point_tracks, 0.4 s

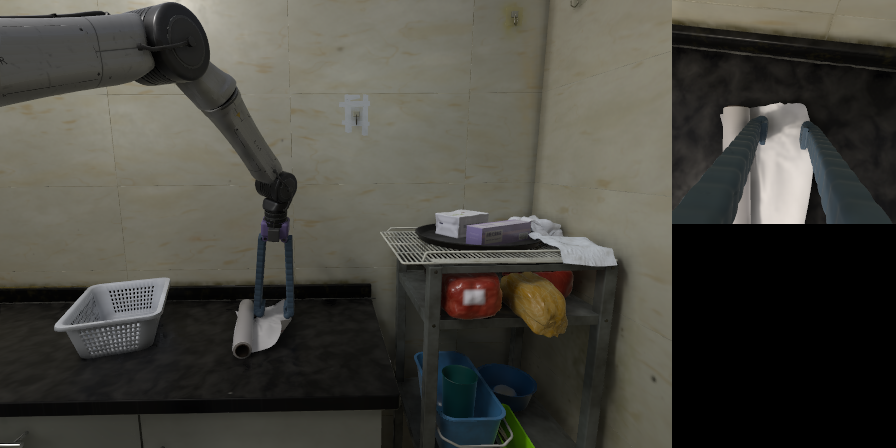R -195 268 1152, -8 91 40, 100 6 6, 60. Camera 489, -1 -99 -17
0: (273.8, 275.3, 1.103)
1: (260.5, 307.1, 1.149)
2: (286.0, 308.3, 1.154)

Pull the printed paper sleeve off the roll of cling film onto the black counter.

0: (272.8, 279.0, 1.104)
1: (257.0, 310.4, 1.149)
2: (286.3, 312.2, 1.154)
